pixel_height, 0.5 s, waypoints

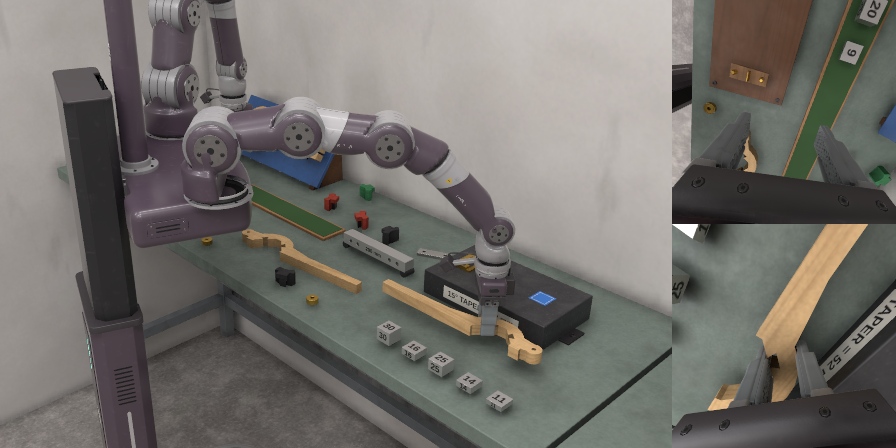R 306 915 1399, 0 100 0, 3 0 100, 29. L -263 774 2008, -1 100 -1, 67 1 74, 76. Base. Camera 961, 0 44 90, 100 0 0

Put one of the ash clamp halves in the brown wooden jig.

R487297109501500501471 L234150188500500500500 B500500500
